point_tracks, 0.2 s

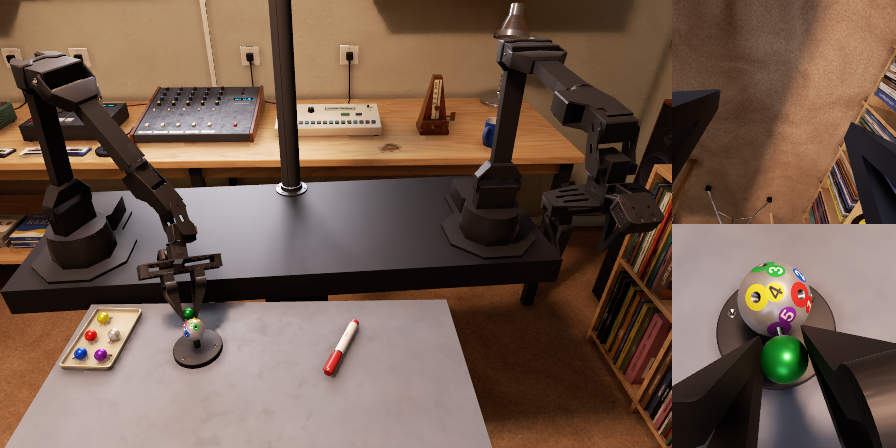R -274 167 882, 21 97 -15, -86 11 -50, 21. L 395 39 760, 7 84 54, 99 -10 3, 66. Camera 682, -1 -84 -54
0: (177.3, 250.0, 0.901)
1: (198.7, 310.5, 0.893)
2: (176.5, 315.0, 0.872)
10: (598.6, 181.2, 0.695)
11: (607.6, 244.8, 0.761)
12: (555.1, 250.3, 0.759)

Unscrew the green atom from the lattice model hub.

0: (177.5, 249.8, 0.901)
1: (196.0, 311.1, 0.898)
2: (179.7, 314.1, 0.868)
